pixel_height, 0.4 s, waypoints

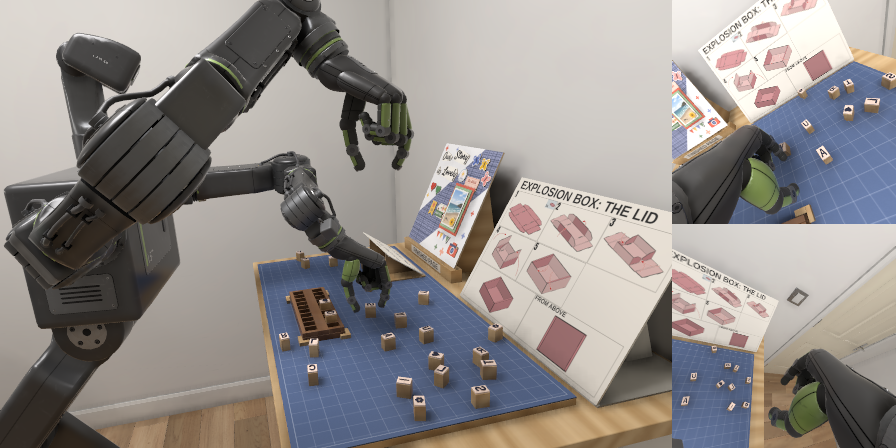R 51 80 621, -1 100 0, 96 1 -27, 21, tips 15 22 124, 16 72 125, 6 44 74, -10 40 66, -22 39 60. L 38 376 816, 3 100 -10, -96 0 -29, 21, tips 15 -21 124, 15 -73 125, 6 -43 73, -10 -39 64, -22 -40 57. Base. Camera 456, -2 26 97, 100 7 0

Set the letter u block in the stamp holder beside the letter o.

R377160376500500500499t500500500i500500500m500500500r500500500l500500500 L419310074510491503501t500500500i500500500m500500502r499499501l501500501 B500500500
